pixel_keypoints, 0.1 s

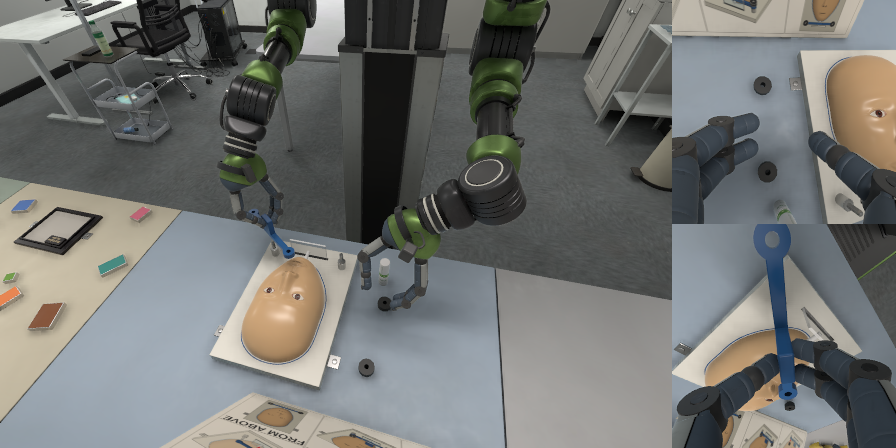R -150 -10 687, 27 81 52, 79 -50 36, 6, tips 0 -10 145, 12 13 147, -12 13 146. L 80 114 555, -34 86 39, -87 -44 22, 40, tips 0 29 145, 12 -28 146, -12 -28 146. Base. Camera 1425, -5 -69 -72

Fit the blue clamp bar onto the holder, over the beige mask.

R423423469447499484452490486t500515492i500487495m500487495 L576509500529584501562612499t500500500i500500500m500501499 B500500500
